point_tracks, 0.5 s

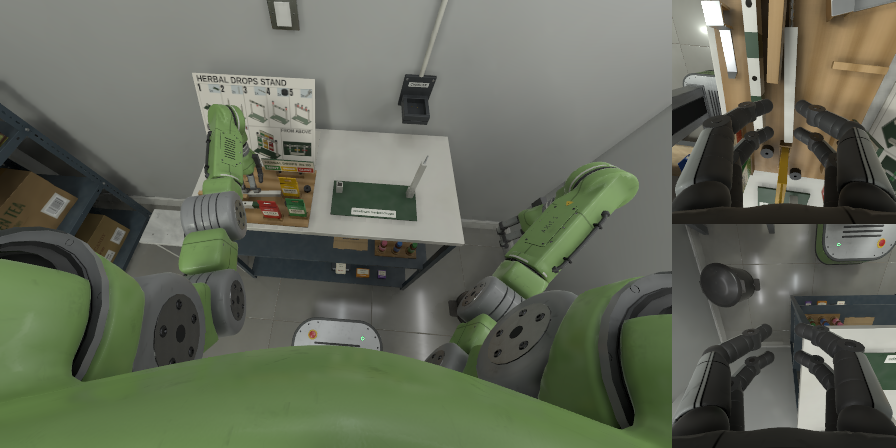R 490 43 687, 0 44 90, -100 -6 3, 24, tips 18 -20 147, 18 20 147, -18 20 147, -18 -20 147. L -284 -137 859, 0 51 86, 2 -86 51, 24, tips 19 20 146, 18 -20 146, -18 -20 147, -18 20 147. Base. Head 4 63. Camera 789, 0 -44 -90
0: (544.3, 218.6, 0.580)
1: (519.8, 239.0, 0.686)
2: (503.4, 237.9, 0.688)
3: (0.018, -0.020, 0.147)
4: (0.018, 0.020, 0.147)
5: (-0.018, 0.020, 0.147)
6: (-0.018, -0.020, 0.147)
10: (242.0, 157.8, 0.756)
11: (254.3, 178.6, 0.871)
12: (252.0, 188.4, 0.848)
13: (0.019, 0.020, 0.146)
14: (0.018, -0.020, 0.146)
15: (-0.018, -0.020, 0.147)
16: (-0.018, 0.020, 0.147)
base: (0.000, 0.000, 0.000)
head: (0.073, 1.108)

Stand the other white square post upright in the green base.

0: (544.7, 219.0, 0.579)
1: (520.2, 239.4, 0.686)
2: (503.6, 238.3, 0.687)
3: (0.018, -0.021, 0.147)
4: (0.018, 0.021, 0.147)
5: (-0.018, 0.021, 0.147)
6: (-0.018, -0.021, 0.147)
10: (241.7, 158.7, 0.768)
11: (253.9, 179.3, 0.882)
12: (251.8, 189.0, 0.859)
13: (0.019, 0.019, 0.146)
16: (-0.018, 0.021, 0.146)
